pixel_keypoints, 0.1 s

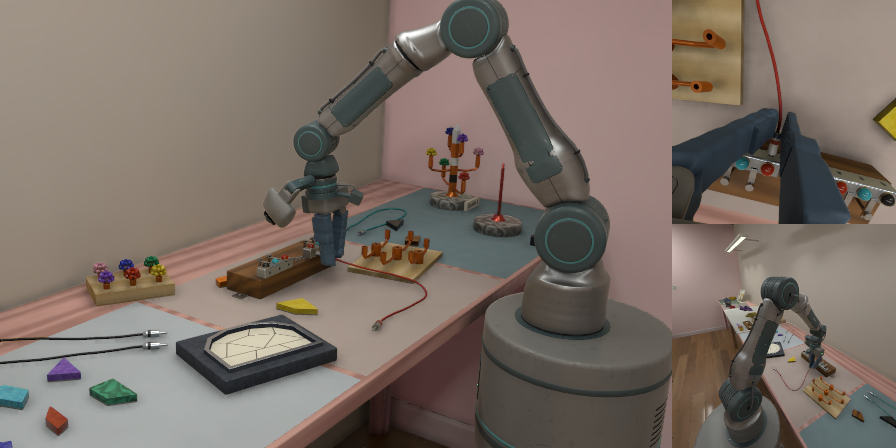R -13 71 1670, 10 96 27, -59 28 -76, 9. Base. Camera 604, 3 -96 -29

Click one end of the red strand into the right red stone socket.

R483464503491546501485550505 B500500500
